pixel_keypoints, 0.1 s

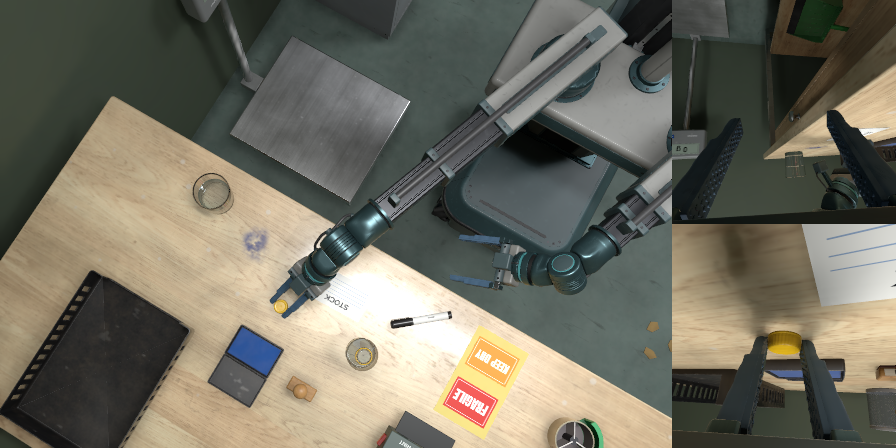R -120 180 1375, -55 57 61, 64 76 -13, 30. L 275 75 1379, -74 -9 67, -26 95 -16, 80. Camera 1401, 0 -16 -99

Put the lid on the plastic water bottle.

R473578500442615499448625501 L673560500618582500628517500
